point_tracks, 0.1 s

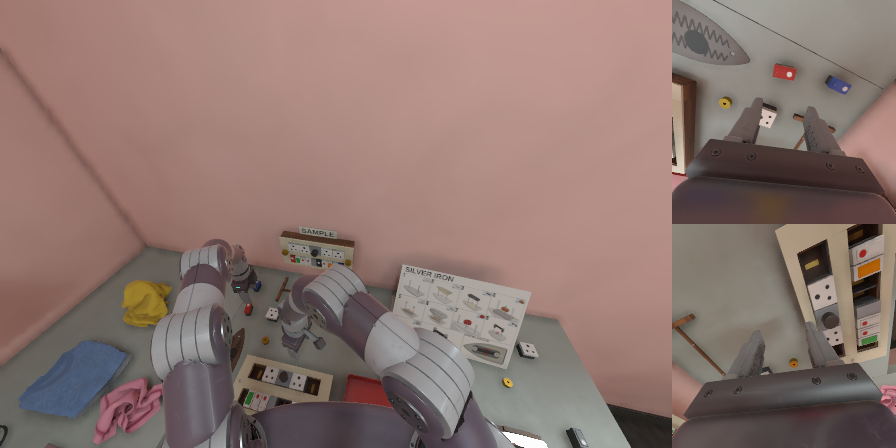R -118 400 740, -1 77 63, -40 58 -71, 58. L -345 275 894, 0 76 65, -1 -65 76, 58. Base. Camera 914, 0 -77 -63
0: (295.7, 326.7, 0.664)
1: (305.1, 333.3, 0.768)
2: (293.0, 355.9, 0.712)
10: (240.4, 273.4, 0.817)
11: (251.3, 283.7, 0.924)
12: (245.8, 300.9, 0.864)
base: (0.000, 0.000, 0.000)

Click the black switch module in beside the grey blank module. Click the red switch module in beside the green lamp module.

0: (295.4, 325.0, 0.671)
1: (304.9, 332.0, 0.774)
2: (292.9, 354.3, 0.718)
10: (240.7, 272.7, 0.824)
11: (251.5, 283.2, 0.931)
12: (246.0, 300.2, 0.871)
